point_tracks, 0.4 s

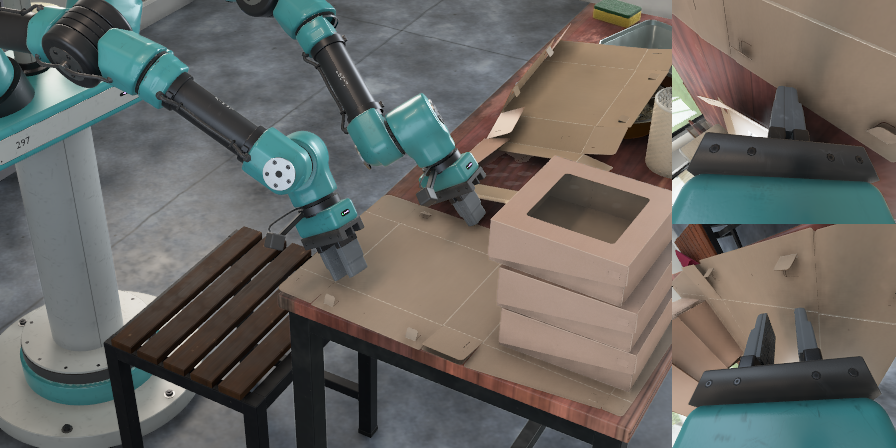R 19 69 1751, 41 90 13, -64 19 74, 26. L 238 -17 1902, 54 81 23, -65 23 72, 0. Camera 1835, -2 -82 -57
0: (315.6, 198.3, 1.735)
1: (356.6, 264.4, 1.734)
2: (337.8, 268.9, 1.768)
10: (437.2, 156.0, 1.875)
11: (468.8, 214.8, 1.910)
12: (477.5, 212.0, 1.895)

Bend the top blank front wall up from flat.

0: (316.7, 220.3, 1.700)
1: (360.1, 286.8, 1.694)
2: (341.4, 292.1, 1.729)
10: (436.7, 157.4, 1.876)
11: (468.0, 216.1, 1.911)
12: (476.6, 213.5, 1.897)
